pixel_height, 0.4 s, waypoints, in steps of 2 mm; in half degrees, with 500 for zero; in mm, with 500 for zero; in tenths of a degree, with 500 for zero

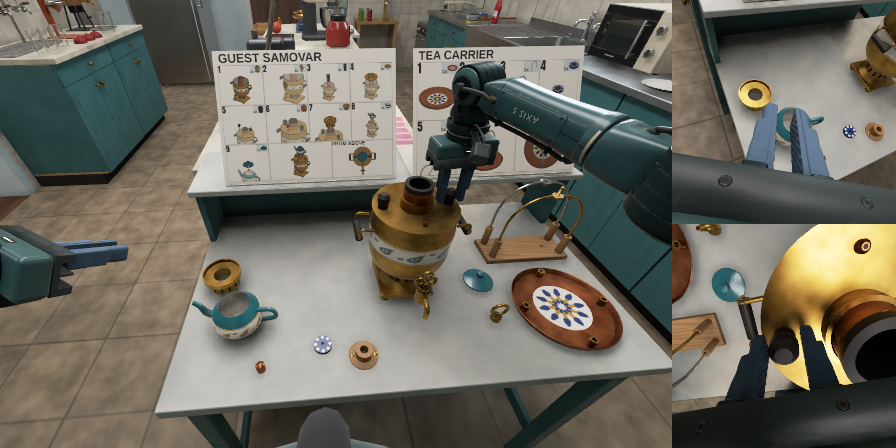R 227 355 509, 2 100 -2, -99 2 -15, 30. L -306 300 299, 36 58 73, 90 0 -44, 14. Base. Camera 1348, 0 64 76, 100 0 0

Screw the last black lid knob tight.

R449194497500495500489 B500500500
